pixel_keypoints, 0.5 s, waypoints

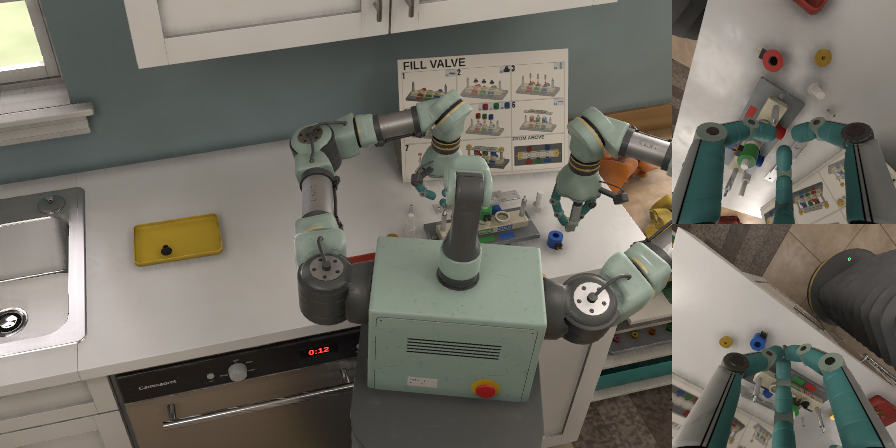R 493 -5 1698, 2 73 69, -94 25 -23, 3, tips 0 -9 146, 8 5 146, -9 4 146. L 232 -54 1782, 2 72 69, -97 -16 19, 19, tips 0 18 132, 15 -9 133, -15 -9 132. Base. Camera 1312, -2 -73 -69

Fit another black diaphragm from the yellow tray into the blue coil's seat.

R740431500733493500727496500t499508496i489495494m509494495 L505403494497460497513472490t500500500i500500500m500500500 B500500500
